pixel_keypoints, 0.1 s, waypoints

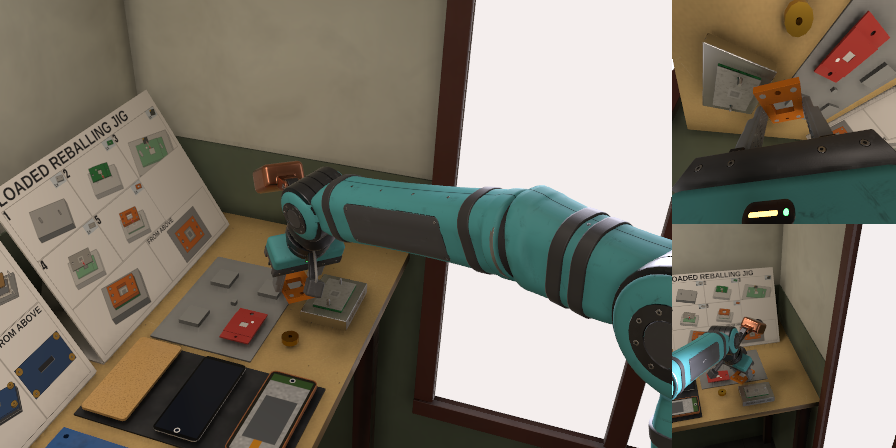R -66 90 1230, -19 53 83, -92 19 -34, 49. Camera 800, 1 -85 -53

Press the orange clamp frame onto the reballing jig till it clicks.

R485525509512584495479575525
